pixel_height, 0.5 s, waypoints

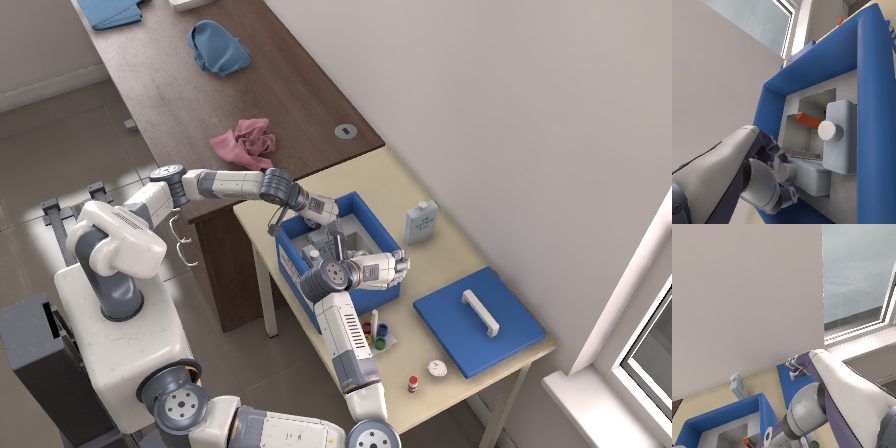R 79 1195 901, 4 66 75, 100 0 -4, 96, tips 15 -12 123, 21 106 124, 4 106 125, -13 107 122, -28 104 102. L -38 1384 1134, 9 94 34, -97 0 26, 22, tips 15 -21 125, 15 -72 126, 6 -44 70, -10 -40 62, -22 -40 57. Base. Camera 1557, -1 77 64, 100 1 0

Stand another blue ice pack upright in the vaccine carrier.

R375254362 L332213217490489503504t500503500i500496500m500500503r500499503l501500503 B500499500
